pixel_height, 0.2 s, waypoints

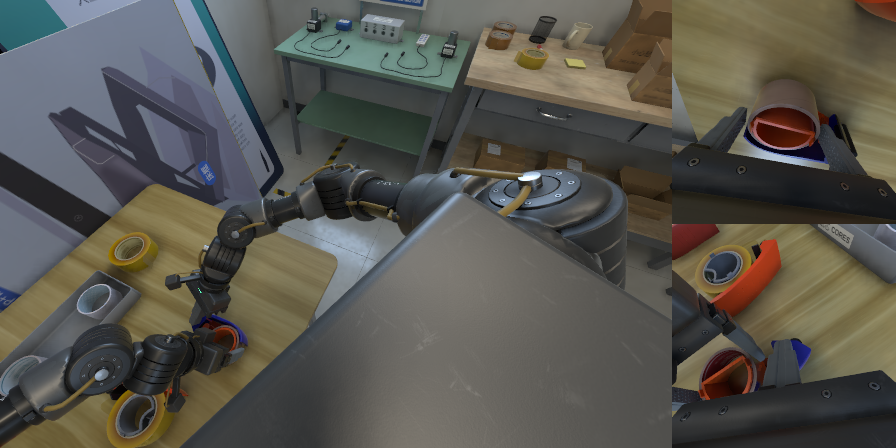R -349 683 192, -50 74 -45, -67 0 74, 0. L -280 706 135, 12 94 32, -94 0 34, 93. Base. Camera 757, 0 82 57, 100 0 0

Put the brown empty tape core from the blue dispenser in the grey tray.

R196319064500500500501 L222345036500500500500 B500500500
